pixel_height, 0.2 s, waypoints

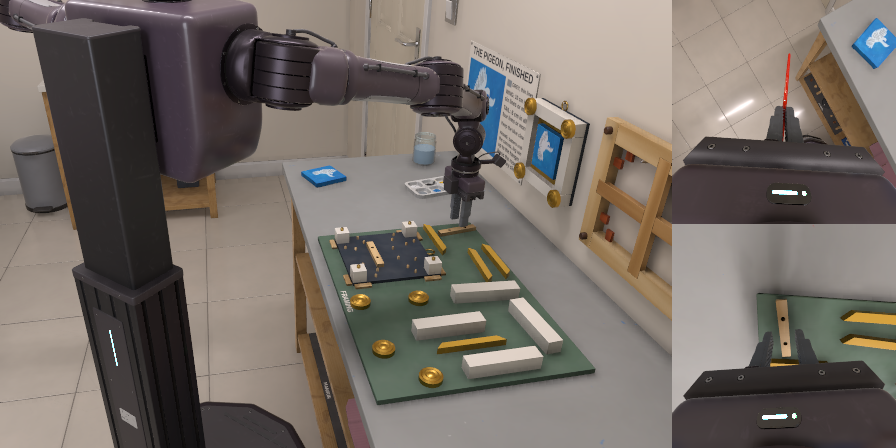R 311 673 1291, 0 100 0, 35 0 -94, 32. L -366 528 1539, 16 91 39, 92 0 -39, 3. Base. Camera 725, 0 47 88, 100 -1 0

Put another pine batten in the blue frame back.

R457224033500500500500 L199125197500500500497 B500500500
